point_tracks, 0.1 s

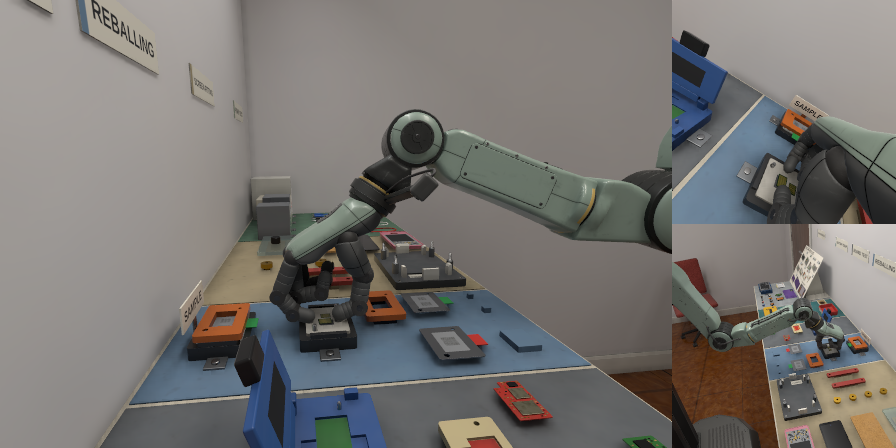R -16 129 459, 4 99 11, -100 4 -4, 10, tips 22 36 129, 24 76 130, 8 52 85, -13 49 76. Base. Camera 234, -2 -98 -20
0: (318.9, 230.4, 0.446)
1: (334.0, 321.0, 0.460)
2: (311.4, 322.1, 0.459)
3: (0.022, 0.036, 0.129)
4: (0.024, 0.076, 0.130)
5: (0.008, 0.052, 0.085)
6: (-0.013, 0.049, 0.076)
base: (0.000, 0.000, 0.000)

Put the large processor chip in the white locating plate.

0: (322.3, 230.4, 0.446)
1: (336.3, 320.9, 0.460)
2: (314.3, 322.4, 0.458)
4: (0.023, 0.077, 0.130)
5: (0.008, 0.052, 0.089)
6: (-0.013, 0.049, 0.079)
